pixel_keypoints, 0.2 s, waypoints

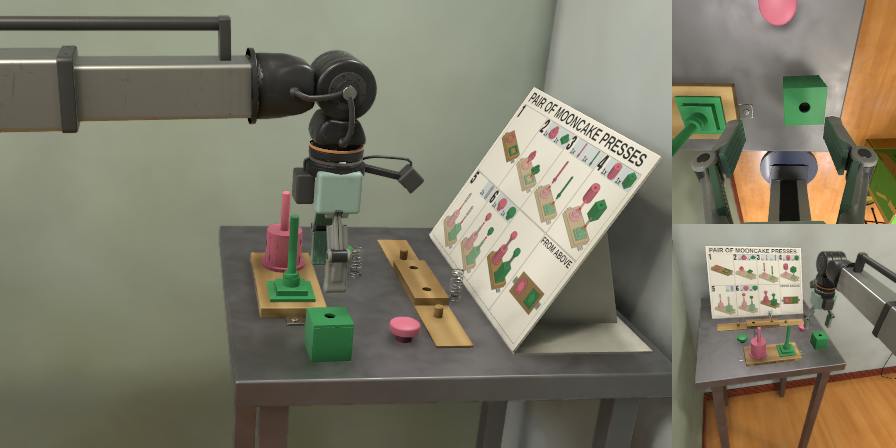R -10 57 1079, -7 94 34, 20 34 -92, 74. Camera 512, 7 -94 -33

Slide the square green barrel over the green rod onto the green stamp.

R501467490488584490503633489
